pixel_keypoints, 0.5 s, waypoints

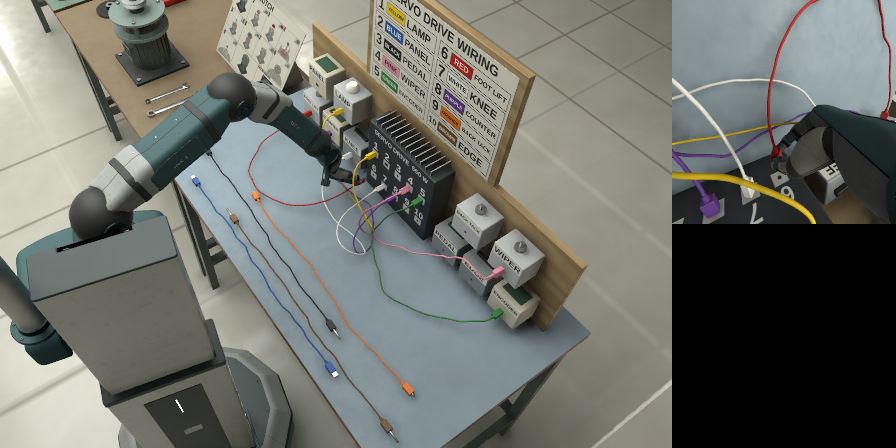R 58 -123 1697, 81 34 47, -50 -1 87, 3, tips 13 34 125, 17 59 126, 7 45 63. Base. Camera 2158, 0 -59 -80

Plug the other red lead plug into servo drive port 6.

R486410500521434502518435498t504510497i500492497m500500501 B500500500
